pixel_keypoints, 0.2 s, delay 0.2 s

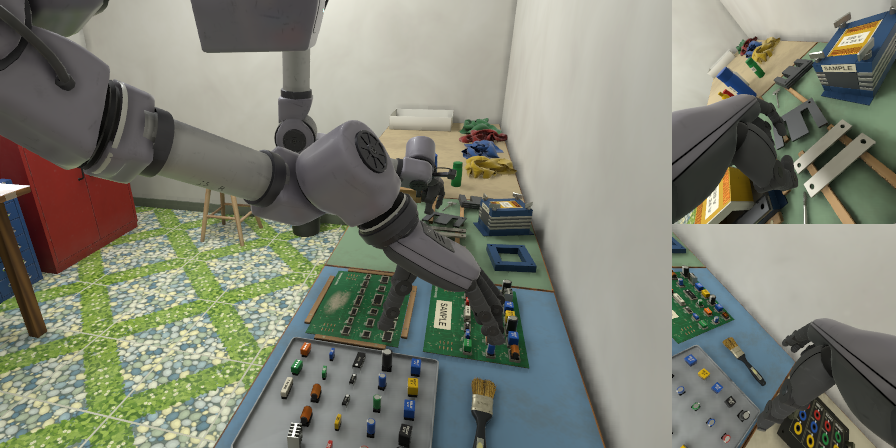R 118 115 523, 2 92 39, 100 -1 -2, 96, tips 15 -12 123, 26 105 124, 5 106 125, -16 106 122, -40 102 103. L 277 -36 1263, 4 91 41, -44 39 -81, 17, tips 16 -24 109, 23 -69 110, 5 -43 74, -11 -40 66, -27 -38 59. Base. Camera 1316, -2 -92 -40

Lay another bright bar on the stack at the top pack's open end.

R605506500t500500500 L600420497596484494599475500t500500500i500500500m500500500r500500500l500500500 B500500500
